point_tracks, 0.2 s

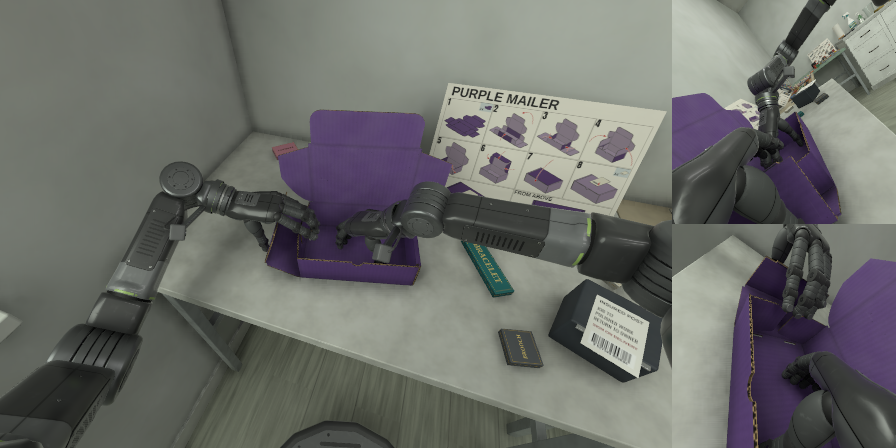R 52 66 650, -2 66 75, -80 -46 39, 82, tips 15 -2 124, 21 94 125, 4 94 125, -12 95 122, -27 95 107. L -97 34 601, 48 62 62, -88 27 40, 96, tips 15 16 121, 21 -105 124, 4 -106 125, -13 -107 122, -28 -104 102. Base. Head 3 44. Camera 545, 0 -67 -74
0: (362.8, 216.2, 0.560)
1: (377.3, 264.2, 0.630)
2: (339.9, 241.4, 0.670)
3: (0.015, -0.002, 0.124)
4: (0.021, 0.094, 0.125)
5: (0.004, 0.094, 0.125)
6: (-0.012, 0.095, 0.122)
7: (-0.027, 0.095, 0.107)
10: (250.3, 200.4, 0.527)
11: (266.5, 246.0, 0.624)
12: (311.9, 232.3, 0.577)
13: (0.015, 0.016, 0.121)
14: (0.021, -0.105, 0.124)
15: (0.004, -0.106, 0.125)
16: (-0.013, -0.107, 0.122)
17: (-0.028, -0.104, 0.102)
base: (0.000, 0.000, 0.000)
head: (0.052, 0.768)

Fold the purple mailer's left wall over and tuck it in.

0: (364.0, 219.4, 0.564)
1: (377.2, 266.1, 0.636)
2: (341.1, 243.7, 0.673)
3: (0.015, 0.000, 0.125)
4: (0.021, 0.094, 0.126)
7: (-0.028, 0.096, 0.107)
10: (249.0, 201.3, 0.528)
11: (268.8, 246.1, 0.625)
12: (311.4, 231.5, 0.576)
13: (0.015, 0.009, 0.124)
14: (0.021, -0.105, 0.125)
15: (0.004, -0.107, 0.125)
16: (-0.013, -0.106, 0.122)
17: (-0.027, -0.104, 0.103)
